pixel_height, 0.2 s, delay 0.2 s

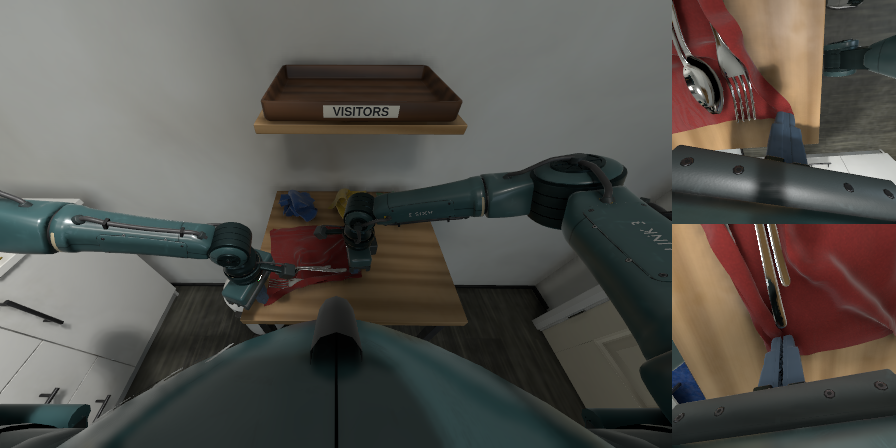R 48 520 312, 0 100 0, -8 0 100, 2. L -175 514 227, 1 100 -1, -31 0 -95, 0. Base. Head 0 48. Camera 536, 0 74 67, 100 0 0

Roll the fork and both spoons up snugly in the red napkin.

R353267016500500500501 L261296026500500500501 B500500500 E501500
